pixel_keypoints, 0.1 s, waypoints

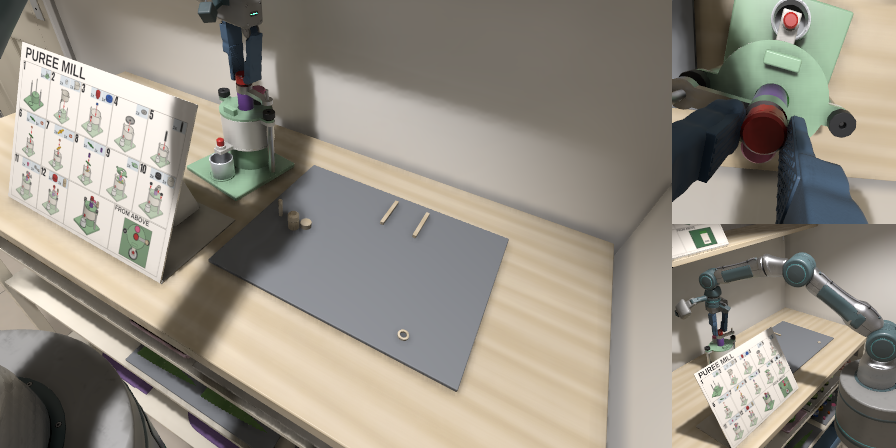R -196 -307 807, -5 72 69, -76 -47 44, 28. Base. Camera 546, 6 -73 -68

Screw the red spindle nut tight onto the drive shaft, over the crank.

R398177502408280499404269503 B500499500
